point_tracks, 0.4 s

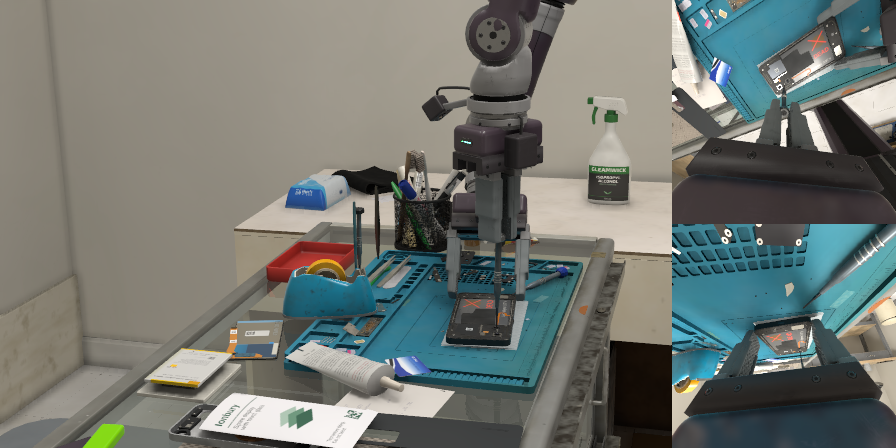R 192 82 1429, -9 93 -36, 98 2 -19, 74. L 185 5 1281, 3 96 27, 80 -18 57, 14. Base. Camera 486, -3 -96 -26
0: (489.5, 200.2, 1.472)
1: (448.4, 285.8, 1.438)
2: (522.9, 288.2, 1.420)
10: (497.4, 124.0, 1.249)
11: (507.2, 225.0, 1.290)
12: (485.8, 230.4, 1.271)
base: (0.000, 0.000, 0.000)

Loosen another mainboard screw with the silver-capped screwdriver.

0: (489.5, 200.2, 1.472)
1: (450.9, 285.7, 1.438)
2: (520.3, 288.1, 1.421)
10: (496.5, 121.5, 1.249)
11: (505.0, 225.1, 1.280)
12: (487.4, 225.3, 1.281)
